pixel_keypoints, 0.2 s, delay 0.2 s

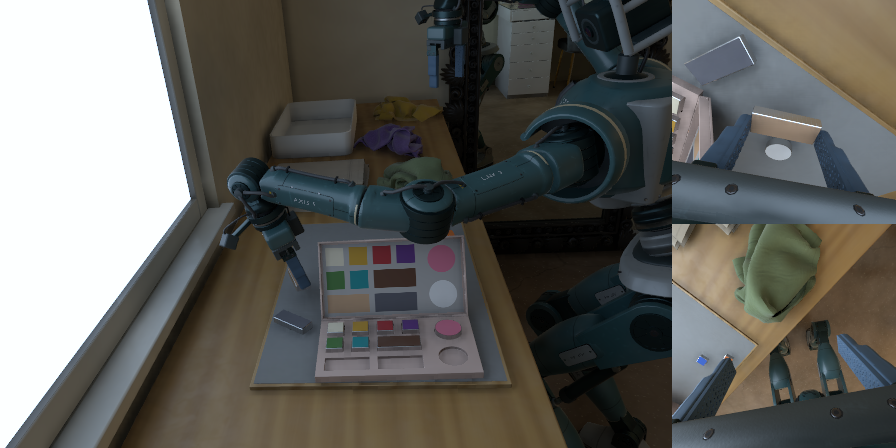R 267 -353 1309, 8 89 45, 64 -39 66, 110. L -71 90 1034, 37 79 49, -30 -40 87, 69. Base. Camera 605, -8 -89 -45

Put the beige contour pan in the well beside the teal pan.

R610201500 L435489492448549495470573509 B500500500
